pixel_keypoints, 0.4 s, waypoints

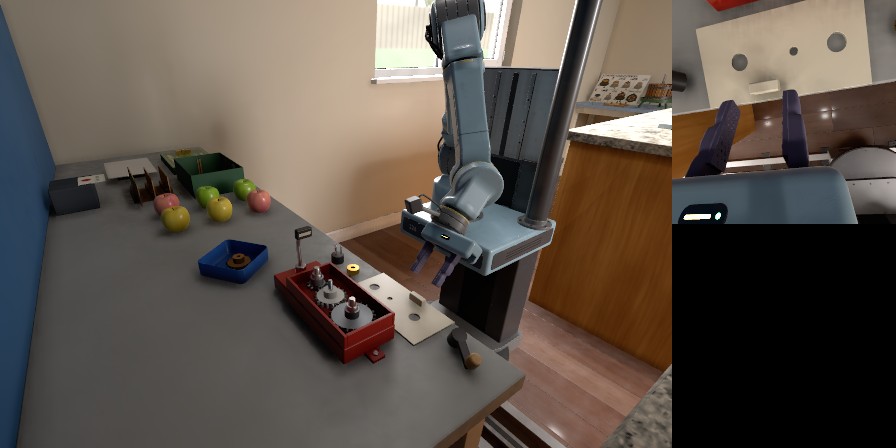R 155 82 672, -55 83 -3, -56 -34 75, 41. Camera 1214, -1 -91 -42

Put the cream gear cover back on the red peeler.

R619491509597582509573560509
